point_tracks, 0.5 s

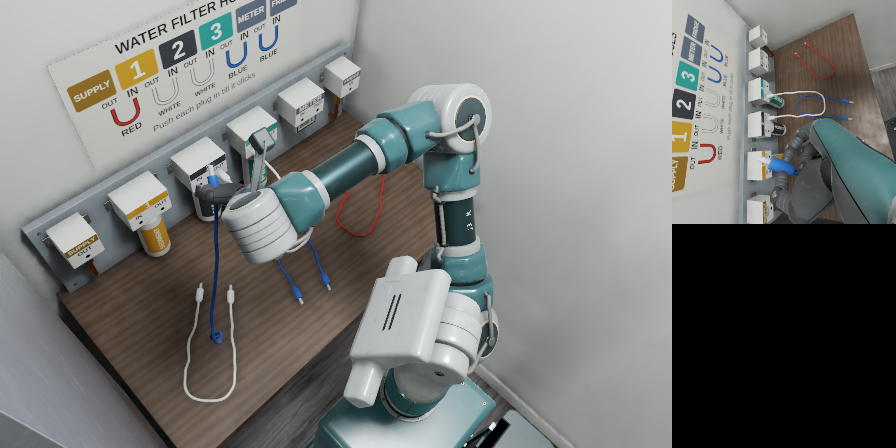R -197 -53 802, -84 -18 51, 53 -6 85, 3, tips 18 34 106, 19 58 108, 6 45 62, -10 42 56, -22 42 51. Base. Camera 1916, 9 -55 -83
0: (268.1, 201.1, 0.740)
1: (203.0, 188.9, 0.792)
2: (213.8, 188.9, 0.811)
3: (0.018, 0.034, 0.106)
4: (0.019, 0.058, 0.108)
5: (0.006, 0.045, 0.062)
6: (-0.010, 0.042, 0.056)
7: (-0.022, 0.042, 0.051)
base: (0.000, 0.000, 0.000)

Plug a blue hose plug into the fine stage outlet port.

0: (325.5, 174.5, 0.819)
1: (266.9, 165.7, 0.881)
2: (275.0, 165.9, 0.896)
3: (0.021, 0.052, 0.096)
4: (0.021, 0.041, 0.096)
5: (0.006, 0.045, 0.063)
7: (-0.021, 0.041, 0.051)
